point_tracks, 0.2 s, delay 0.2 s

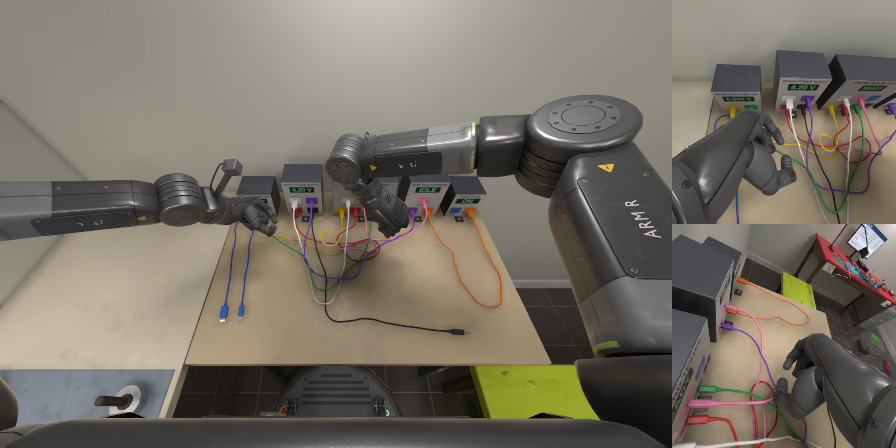R 119 4 599, -3 51 86, 93 33 -17, 6, tips 18 32 106, 18 62 108, 6 44 73, -10 41 64, -22 40 58. L -146 9 590, 66 58 48, 16 52 -84, 8, tips 18 -30 107, 18 -64 108, 7 -43 74, -10 -40 66, -21 -39 59. Base. Head 0 50. Camera 1384, 0 -61 -79
0: (394.0, 195.1, 0.496)
1: (377.6, 222.8, 0.601)
2: (387.4, 226.2, 0.597)
3: (0.018, 0.032, 0.106)
4: (0.018, 0.062, 0.108)
5: (0.006, 0.044, 0.073)
6: (-0.010, 0.041, 0.064)
7: (-0.022, 0.040, 0.058)
10: (234.0, 195.6, 0.532)
11: (275.6, 229.6, 0.578)
12: (276.1, 223.5, 0.602)
13: (0.018, -0.030, 0.107)
14: (0.018, -0.064, 0.108)
15: (0.007, -0.043, 0.074)
16: (-0.010, -0.040, 0.066)
17: (-0.021, -0.039, 0.059)
base: (0.000, 0.000, 0.000)
head: (0.001, 0.873)

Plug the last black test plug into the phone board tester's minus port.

0: (408.9, 214.9, 0.466)
1: (391.7, 239.1, 0.573)
2: (400.9, 245.1, 0.565)
4: (0.018, 0.061, 0.108)
5: (0.006, 0.044, 0.074)
6: (-0.010, 0.040, 0.066)
7: (-0.021, 0.040, 0.059)
10: (234.0, 195.7, 0.532)
11: (275.6, 229.7, 0.579)
12: (276.1, 223.6, 0.602)
13: (0.017, -0.030, 0.106)
14: (0.017, -0.064, 0.108)
15: (0.007, -0.043, 0.073)
